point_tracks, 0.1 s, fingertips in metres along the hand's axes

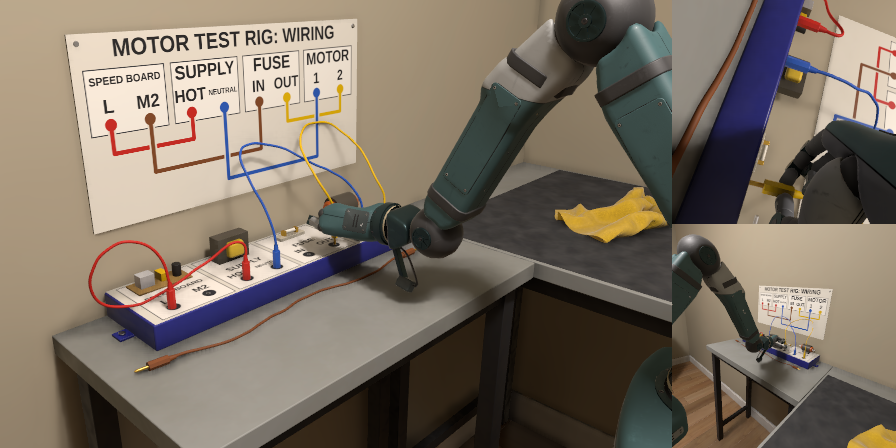R -4 1 1097, -17 1 98, -96 -23 -17, 0, tips 14 36 105, 19 57 107, 6 45 62. Base. Camera 459, 0 -94 -35
0: (345.7, 223.5, 0.979)
1: (338.1, 225.1, 1.099)
2: (326.9, 222.5, 1.096)
3 thumb: (0.014, 0.036, 0.105)
4 index: (0.019, 0.057, 0.107)
5 middle: (0.006, 0.045, 0.062)
base: (0.000, 0.000, 0.000)

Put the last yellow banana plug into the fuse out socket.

0: (345.6, 224.4, 0.978)
1: (338.2, 225.9, 1.098)
2: (326.7, 223.2, 1.095)
3 thumb: (0.017, 0.049, 0.098)
4 index: (0.022, 0.045, 0.100)
